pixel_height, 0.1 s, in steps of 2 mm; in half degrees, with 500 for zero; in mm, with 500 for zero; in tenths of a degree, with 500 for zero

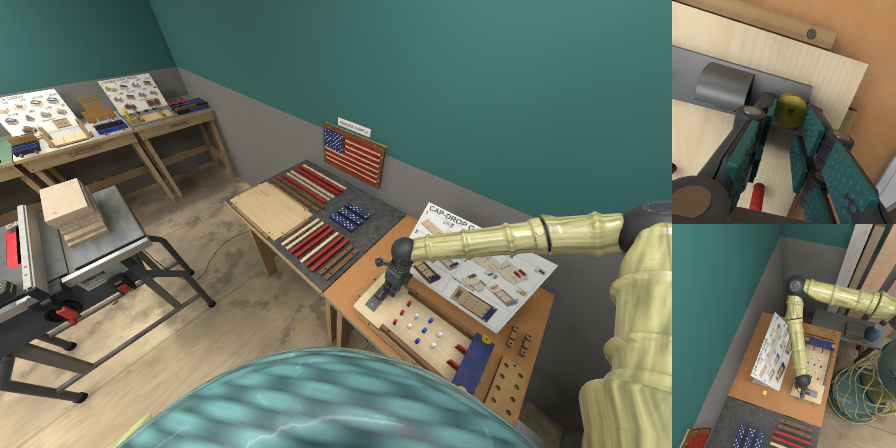R 215 791 423, 0 100 0, 70 0 72, 24. Base. Camera 1684, 0 72 69, 100 0 0

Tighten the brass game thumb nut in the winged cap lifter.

R391287447500501500476 B500500500
